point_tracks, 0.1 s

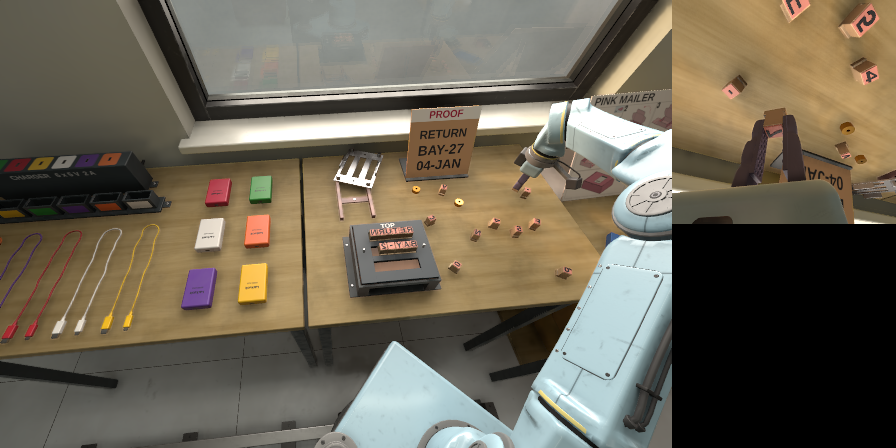R 497 -108 742, 1 56 83, -69 60 -40, 18. Base. Camera 628, 0 -57 -82
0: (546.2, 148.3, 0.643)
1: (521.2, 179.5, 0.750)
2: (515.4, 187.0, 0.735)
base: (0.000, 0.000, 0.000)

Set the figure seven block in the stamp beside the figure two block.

0: (543.7, 140.9, 0.601)
1: (516.6, 175.4, 0.707)
2: (512.2, 182.6, 0.693)
